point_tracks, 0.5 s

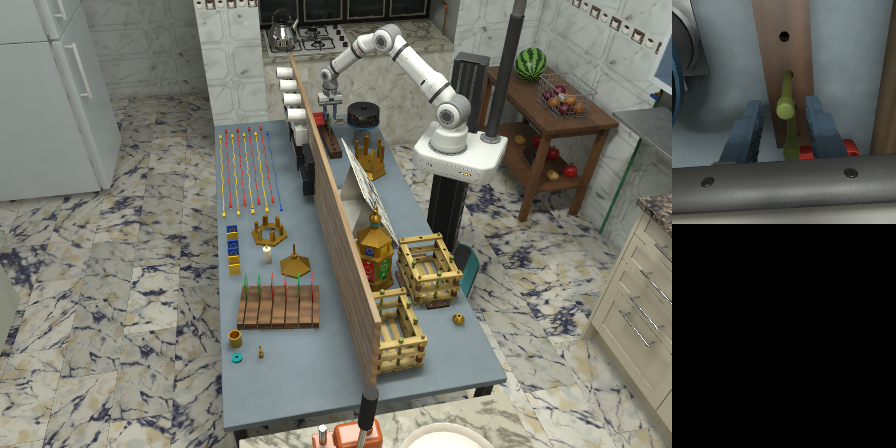R -29 -525 2541, 0 77 63, -98 12 -15, 34. Base. Camera 1369, 0 -77 -64
0: (328.9, 92.9, 2.465)
1: (334.5, 115.3, 2.545)
2: (323.6, 116.3, 2.537)
base: (0.000, 0.000, 0.000)

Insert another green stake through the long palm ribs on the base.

0: (328.9, 93.5, 2.467)
1: (331.9, 116.1, 2.545)
2: (326.2, 116.6, 2.541)
